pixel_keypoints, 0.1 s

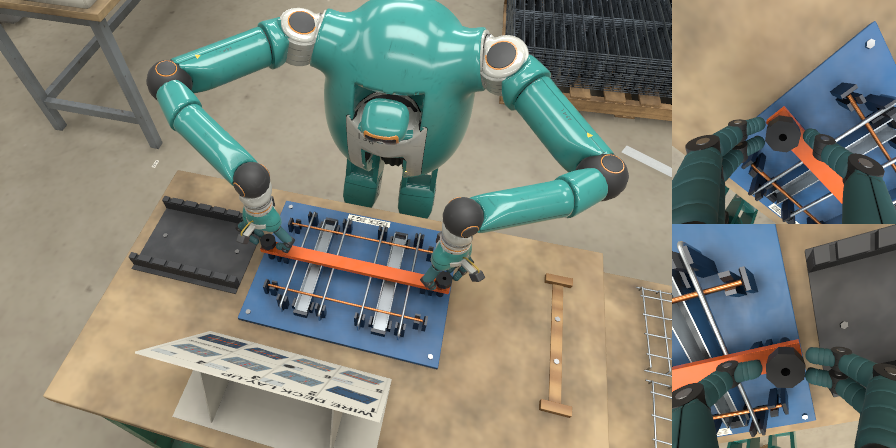R -159 48 1173, 4 58 82, -90 -34 28, 41, tips 0 -30 129, 12 29 130, -12 28 130. L 236 119 1086, 3 56 83, -85 45 -28, 41, tips 0 30 146, 12 -28 147, -12 -29 146. Base. Camera 1045, -4 -57 -82

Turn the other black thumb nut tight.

R425484500446528507420529493t500500500i500500500m500500500 L614537500601593496610565504t500499500i500500500m500501500
